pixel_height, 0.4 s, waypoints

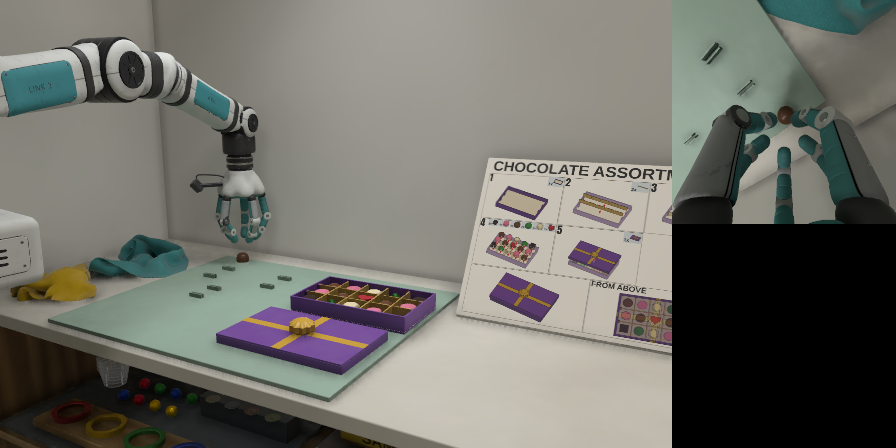R -216 329 1405, 0 100 0, 56 0 83, 38, tips 0 -27 147, 26 -9 147, 16 22 147, -16 22 147, -25 -8 147. Base. Camera 401, 0 21 98, 100 1 0

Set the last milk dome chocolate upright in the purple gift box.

R241234070500462500501t500500500i500500500m500500501r500500500l500500500 B500500500
